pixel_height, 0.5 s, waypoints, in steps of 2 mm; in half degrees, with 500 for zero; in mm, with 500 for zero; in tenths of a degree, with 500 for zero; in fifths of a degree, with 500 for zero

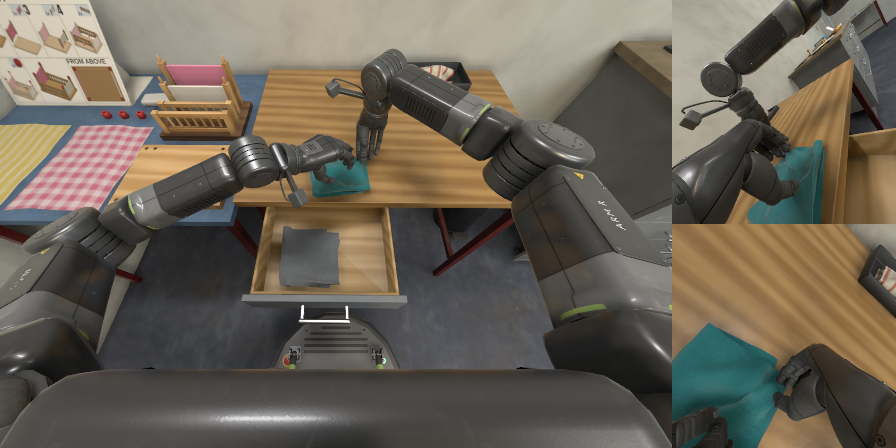R 73 465 474, -3 88 -47, 0 47 88, 12, tips 15 33 124, 21 60 125, 4 61 125, -12 61 122, -27 63 109. L 9 423 383, 35 90 28, -74 44 -51, 40, tips 15 -19 124, 21 -74 125, 4 -74 125, -13 -74 122, -28 -77 109. Base. Head 0 54. Camera 1288, 0 87 49, 100 0 0

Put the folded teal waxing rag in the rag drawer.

R361158410500500500503t500500500i501506501m500500500r500500500l500500500 L313172430494565510499t500500500i500500500m500500500r500499500l500500500 B500500500
